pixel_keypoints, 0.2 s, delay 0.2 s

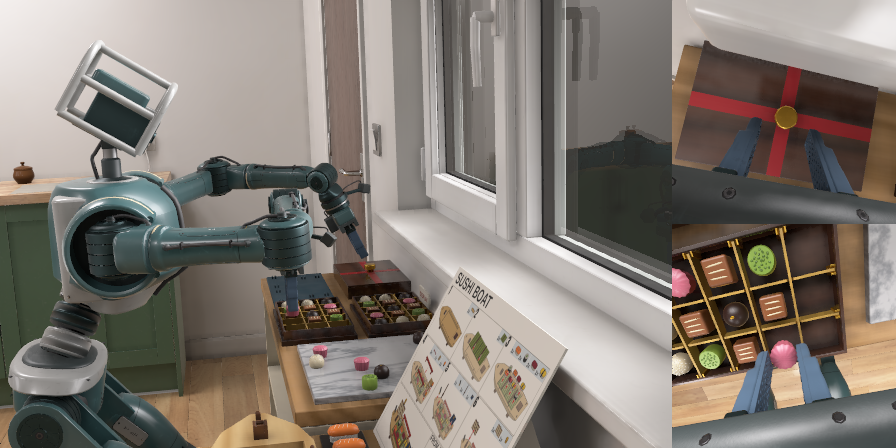R -91 164 1807, 5 98 18, 15 17 -97, 26. L 62 67 2180, 46 86 22, 14 17 -97, 46. Base. Camera 544, -5 -98 -18

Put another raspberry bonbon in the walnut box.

R452543502454624500457632504 L502476500
